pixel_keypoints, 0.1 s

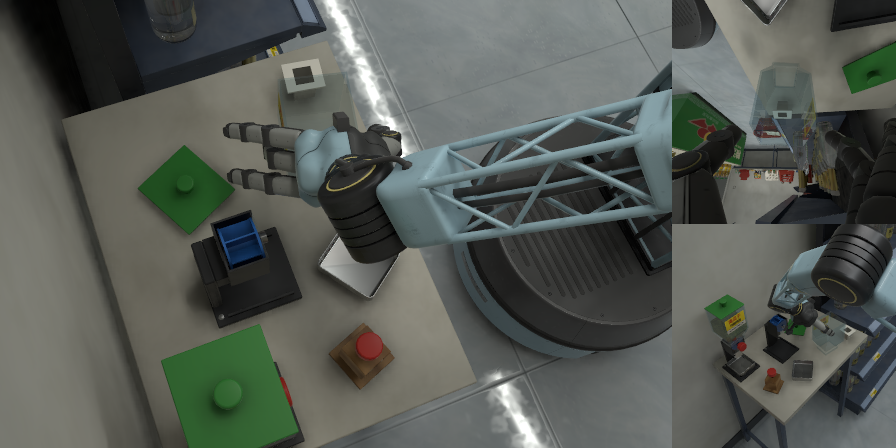R -13 -111 970, -17 -35 92, -98 13 -13, 114, tips 0 -70 176, 30 125 157, 0 68 179, -30 122 160. Camera 1075, 8 -32 -94

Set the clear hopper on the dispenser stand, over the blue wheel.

R503405511537360510437378510t500500500i500500500m500500500r500504496
